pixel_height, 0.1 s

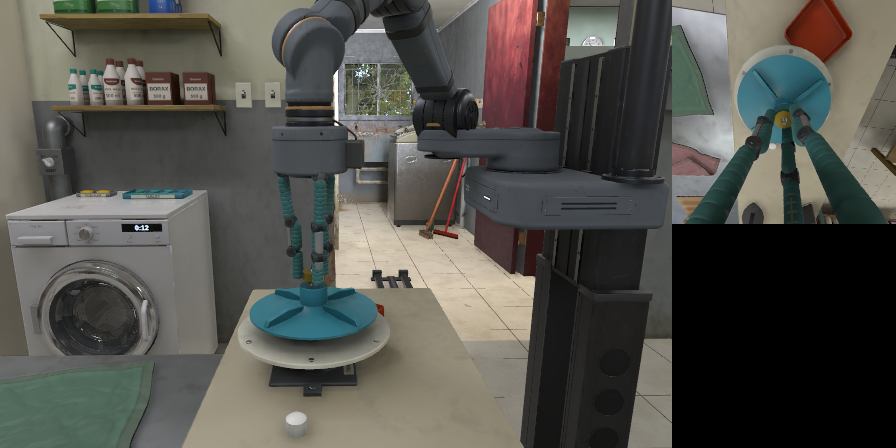R -34 208 626, 0 100 1, 64 -1 77, 27. Camera 350, 0 22 98, 100 1 0

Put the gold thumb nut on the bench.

R312268143500446499473
